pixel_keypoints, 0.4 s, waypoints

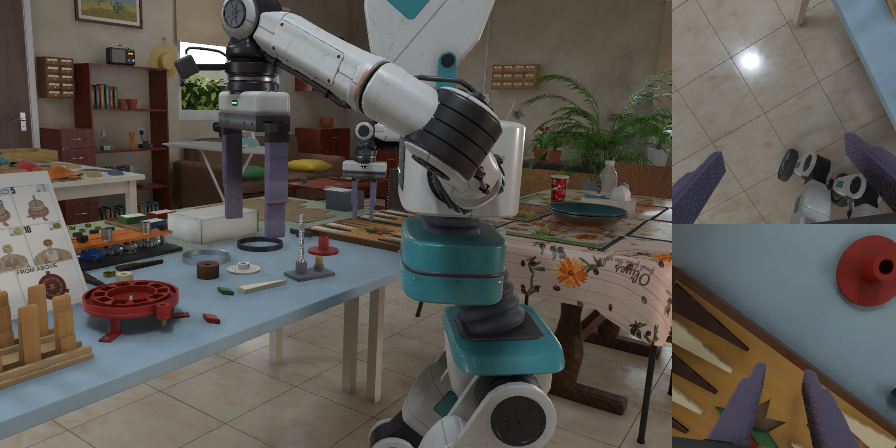R 83 -25 1848, -3 98 20, -99 -6 15, 39. L -112 -8 810, -2 98 20, -51 -18 84, 128. Base. Camera 427, 3 -98 -20

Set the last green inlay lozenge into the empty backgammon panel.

R497432435506494438485493433 L416356500 B500500500
